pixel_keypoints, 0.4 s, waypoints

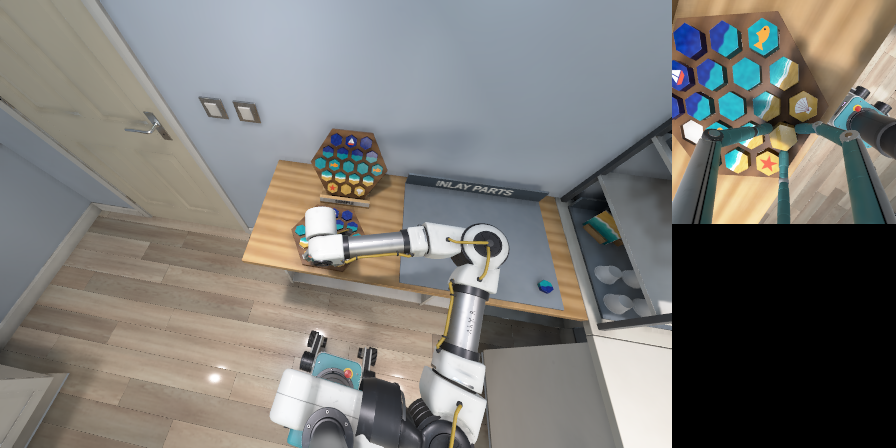R -42 117 902, -1 40 92, -18 90 -39, 40, tips 0 -27 200, 22 13 200, -24 13 200. Base. Camera 880, 0 -47 -88

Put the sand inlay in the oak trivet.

R486531501489539497487557504t500509498i494496498m510496498 B500500500
